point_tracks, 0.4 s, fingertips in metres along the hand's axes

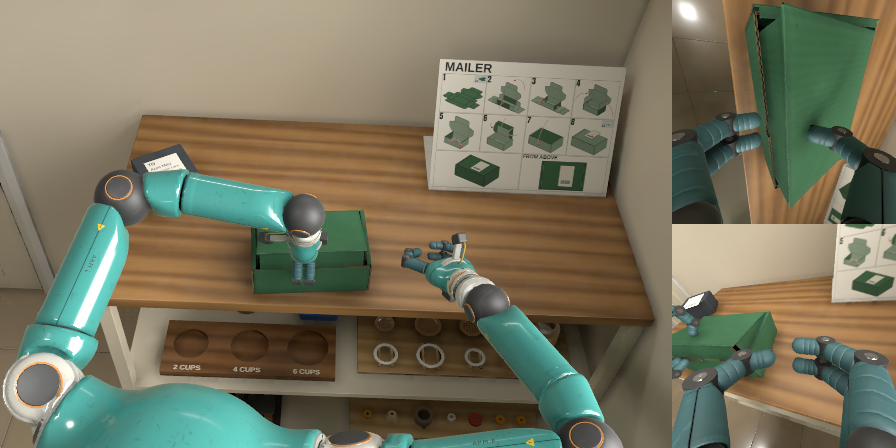R 167 49 1429, -35 -36 86, 93 -6 35, 16, tips 0 -17 129, 12 16 130, -12 16 131. L -61 64 1468, -3 33 94, 4 -94 33, 46, tips 0 32 130, 12 -30 132, -12 -30 131. Base. Camera 1234, 4 -67 -74
0: (452.3, 275.1, 1.325)
1: (413.6, 249.4, 1.423)
2: (430.3, 248.0, 1.435)
3 thumb: (0.000, -0.017, 0.129)
4 index: (0.012, 0.016, 0.130)
5 middle: (-0.012, 0.016, 0.131)
10: (303.6, 236.1, 1.354)
11: (305.0, 239.5, 1.479)
12: (303.4, 271.3, 1.457)
13 thumb: (0.000, 0.032, 0.130)
14 index: (0.012, -0.030, 0.132)
15 middle: (-0.012, -0.030, 0.131)
base: (0.000, 0.000, 0.000)

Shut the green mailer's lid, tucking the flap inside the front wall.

0: (452.5, 275.3, 1.325)
1: (413.8, 249.5, 1.422)
2: (430.6, 248.1, 1.435)
4 index: (0.012, 0.015, 0.130)
10: (304.1, 235.8, 1.357)
11: (305.4, 241.6, 1.481)
12: (303.8, 273.4, 1.457)
14 index: (0.012, -0.031, 0.131)
15 middle: (-0.012, -0.031, 0.131)
